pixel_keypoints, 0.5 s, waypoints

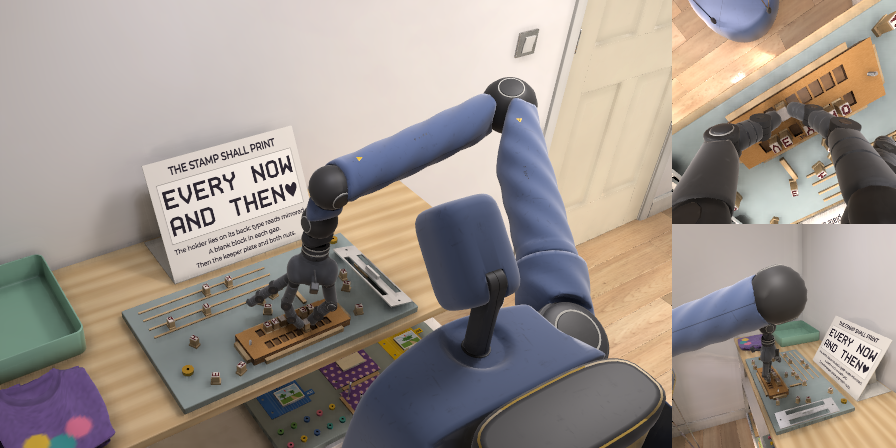R -68 210 1791, -13 83 55, -99 -11 -7, 62, tips 0 -15 177, 15 13 179, -15 126 155. Base. Camera 1310, 6 -80 -60

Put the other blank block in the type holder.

R475577502484641502454637502t500506498i500491497m500500500 B500500500
